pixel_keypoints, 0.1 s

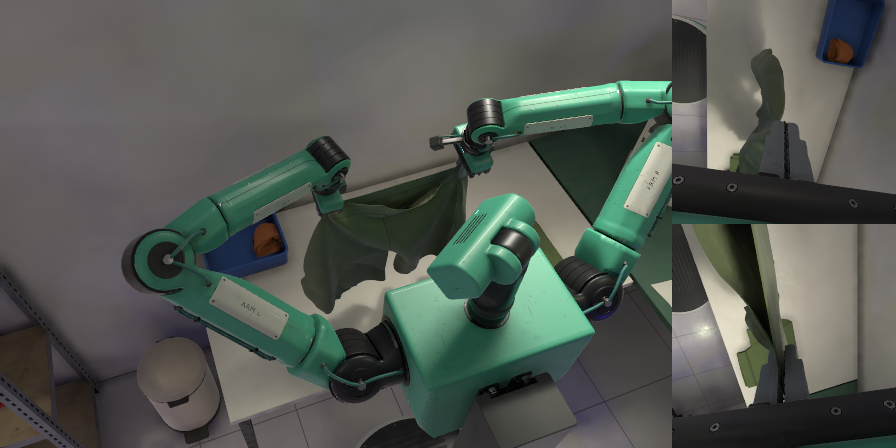R 292 -124 1425, -6 41 91, -34 -87 37, 3. L -32 -34 1345, -7 42 91, -33 -87 38, 2. Base. Camera 1650, -1 -60 -80

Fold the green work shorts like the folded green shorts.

R641390491631439489628431488 L490448491488487488490496489 B500500500
